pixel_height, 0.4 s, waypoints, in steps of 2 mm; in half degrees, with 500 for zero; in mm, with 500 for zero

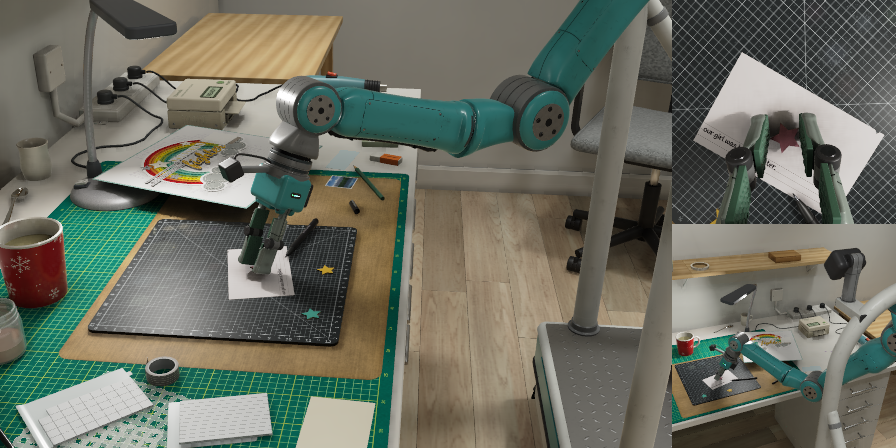R -115 571 1032, -33 90 -28, -64 0 77, 25. Camera 1344, 0 45 90, 100 0 0

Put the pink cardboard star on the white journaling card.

R255260385500499500508
